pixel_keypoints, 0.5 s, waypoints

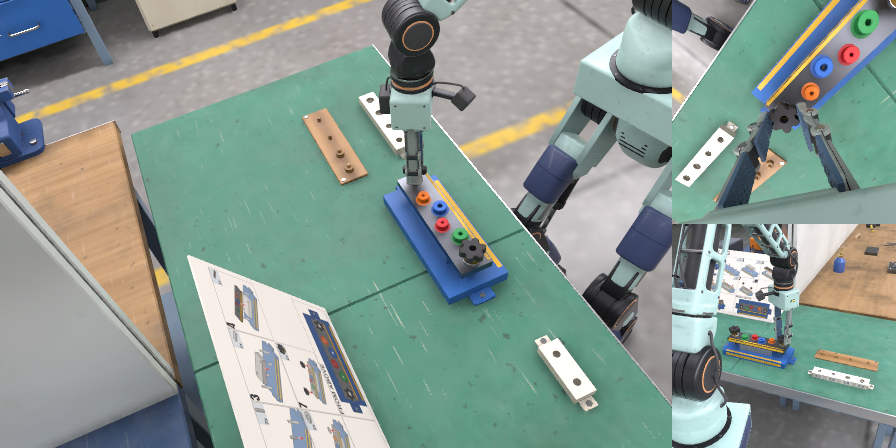R 139 -105 1004, 13 61 78, -16 79 -59, 37. Camera 841, -13 -61 -78

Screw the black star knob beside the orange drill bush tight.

R575331502582406486572411517
